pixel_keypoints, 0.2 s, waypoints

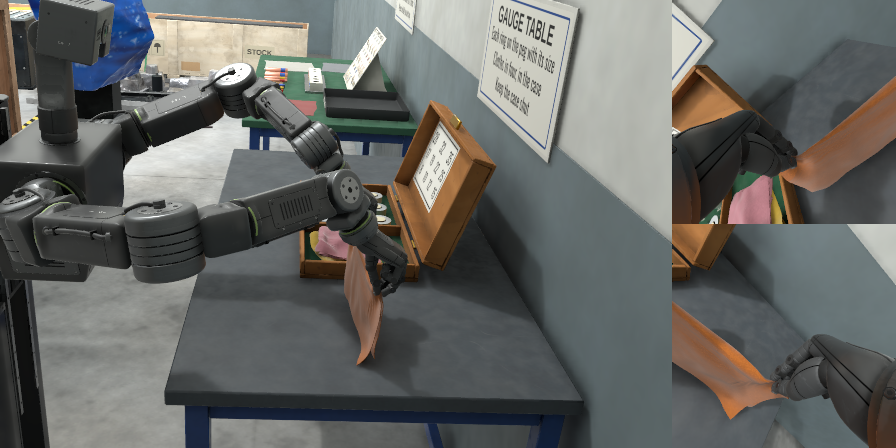R 78 109 1184, -7 92 39, 99 0 17, 0, tips 12 32 105, 21 41 105, 6 42 105, -9 36 47, -18 35 43. L 45 19 1392, -7 92 38, -99 0 -17, 0, tips 13 -33 105, 20 -41 105, 6 -41 105, -9 -36 47, -18 -35 43. Base. Camera 703, 7 -92 -39

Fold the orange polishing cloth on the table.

R552497500539594499551594499t505533483i494486493m498488492r500500500l500500500 L526428500517513500526513500t504468483i495515493m498513492r500500500l500500500 B500500500
